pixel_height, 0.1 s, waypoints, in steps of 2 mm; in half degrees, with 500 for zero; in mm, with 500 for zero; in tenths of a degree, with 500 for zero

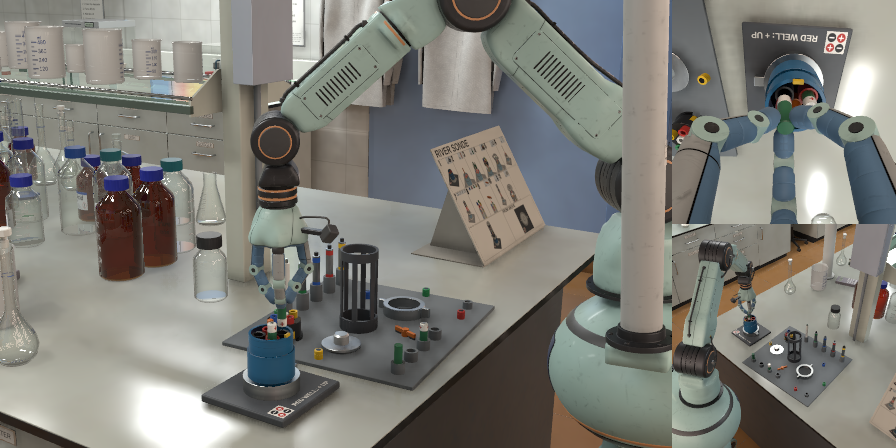R -83 476 1269, 2 100 1, -86 2 -51, 9, tips 0 -12 146, 12 7 146, -10 6 146. Base. Camera 1446, 0 27 96, 100 -1 0

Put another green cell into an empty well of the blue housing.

R281296485499499501491t500508496i488493493m512493493 B500500500
